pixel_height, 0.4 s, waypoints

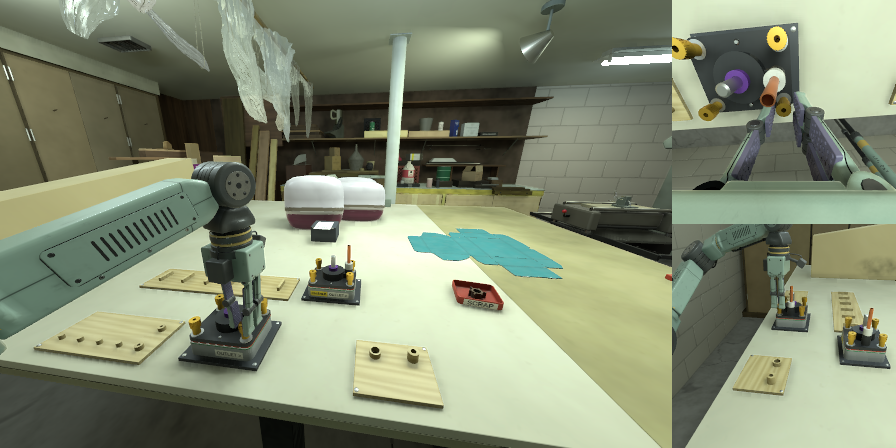R -171 283 349, 0 100 0, 97 0 -23, 24. Base. Camera 377, 0 28 96, 100 0 0

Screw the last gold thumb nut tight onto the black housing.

R242317094500446500490 B500500500
